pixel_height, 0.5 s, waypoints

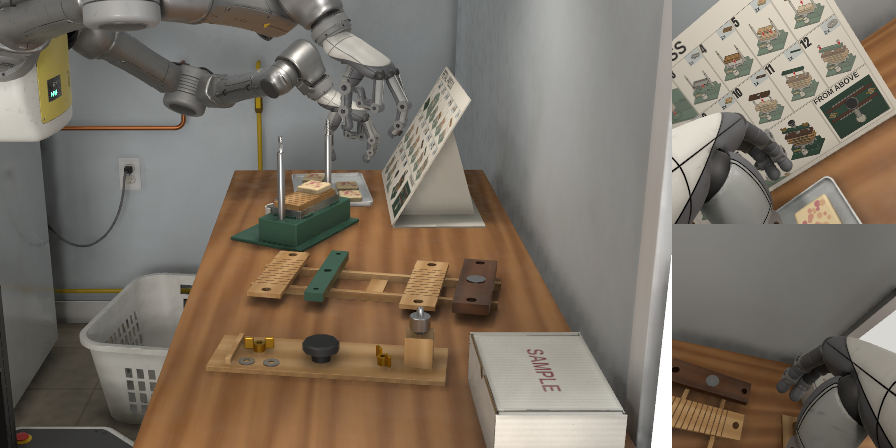R 57 337 1566, 0 100 0, 86 0 -51, 66, tips 12 10 134, 26 92 136, 7 92 135, -11 44 71. L 29 531 2144, 0 100 -1, -100 0 -6, 58, tips 13 -14 134, 26 -88 135, 7 -88 136, -11 -43 71. Base. Camera 639, 0 31 95, 100 0 0

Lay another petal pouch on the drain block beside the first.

R371123301500500500501t500500500m500500500r500500500 L349175058501498499501t500500500i500500500m500500500r500499500 B500500500
